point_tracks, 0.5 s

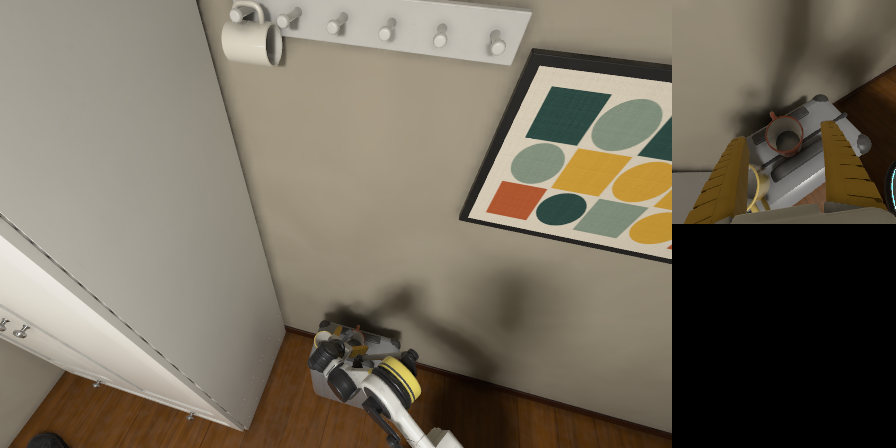R 64 448 1332, 39 9 92, 79 48 -38, 100. Camera 2002, 1 -63 -77
0: (339.7, 345.4, 1.222)
1: (339.0, 328.9, 1.355)
2: (364.1, 347.6, 1.309)

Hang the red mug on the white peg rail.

0: (339.6, 348.5, 1.247)
1: (338.9, 331.9, 1.380)
2: (363.5, 350.4, 1.334)
